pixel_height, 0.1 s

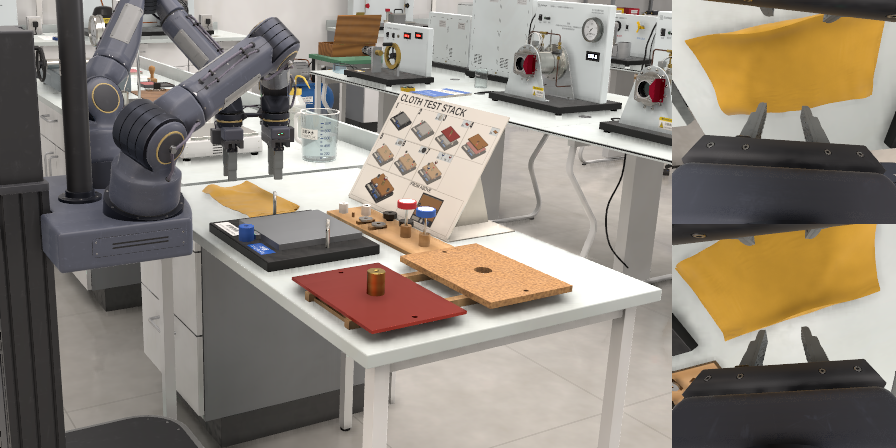R -140 523 2211, 0 100 0, -30 0 95, 48. L -249 523 2182, 0 100 0, 30 0 -95, 48. Base. Camera 593, 1 28 96, 100 -2 0

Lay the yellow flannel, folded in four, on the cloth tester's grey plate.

R269173064500482500500 L228176065500482500500 B500500500
